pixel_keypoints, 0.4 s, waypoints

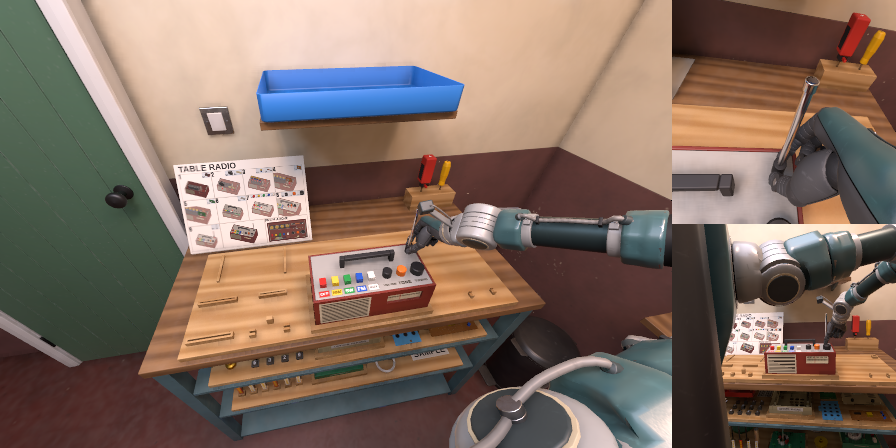R 200 61 675, -42 65 64, 20 -62 76, 4, tips 15 33 124, 15 61 126, 6 43 74, -10 40 66, -21 39 60. Base. Head -31 40. Camera 635, 0 -77 -64

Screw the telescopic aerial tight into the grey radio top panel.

R598501459570534507574530492t503526489i505473488m500500497r500500497l500500497 B500500500
